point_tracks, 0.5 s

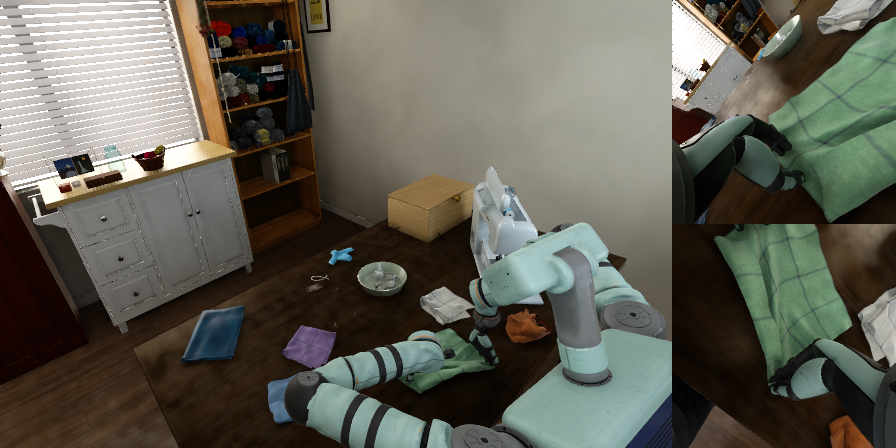R 414 362 980, 47 87 -13, -39 34 85, 0, tips 12 34 105, 19 41 105, 3 41 106. L 179 402 990, 9 88 46, 48 37 -80, 31, tips 13 -17 104, 18 -60 105, 4 -61 105. Base. Camera 845, -8 -88 -47
0: (467.9, 318.7, 0.996)
1: (494.2, 359.7, 0.971)
2: (488.5, 359.9, 0.988)
3: (0.012, 0.034, 0.105)
4: (0.019, 0.041, 0.105)
5: (0.003, 0.041, 0.106)
10: (401.6, 340.1, 0.935)
11: (407.9, 380.0, 0.970)
12: (396.0, 366.8, 1.011)
13: (0.013, -0.017, 0.104)
14: (0.018, -0.060, 0.105)
15: (0.004, -0.061, 0.105)
base: (0.000, 0.000, 0.000)

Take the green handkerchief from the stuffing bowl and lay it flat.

0: (467.8, 318.7, 0.996)
1: (494.2, 359.7, 0.971)
2: (488.5, 359.9, 0.988)
3: (0.014, 0.046, 0.101)
4: (0.017, 0.035, 0.103)
5: (0.004, 0.037, 0.104)
10: (399.6, 341.0, 0.937)
11: (406.7, 381.2, 0.970)
12: (393.8, 367.3, 1.013)
13: (0.012, -0.017, 0.104)
14: (0.018, -0.064, 0.105)
15: (0.003, -0.063, 0.106)
